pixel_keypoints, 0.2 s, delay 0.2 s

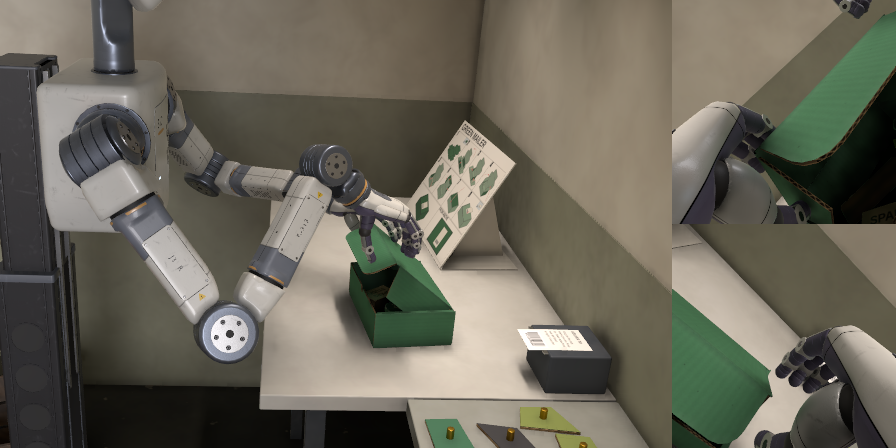R 97 50 1458, 11 91 40, 94 -22 25, 51, tips 15 14 125, 21 79 126, 4 80 126, -12 80 122, -28 82 110. L 102 37 1684, 60 80 4, -64 45 62, 42, tips 15 -19 124, 21 -75 125, 4 -75 125, -12 -76 122, -28 -78 110. Base. Camera 745, 5 -94 -35

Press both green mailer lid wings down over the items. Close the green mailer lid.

R540431555525524552561513553t500499500i500499500m500500500r500500500l500500500 L513457500538533499556516501t501499500i500503500m500500500r500500500l500500500 B500500500
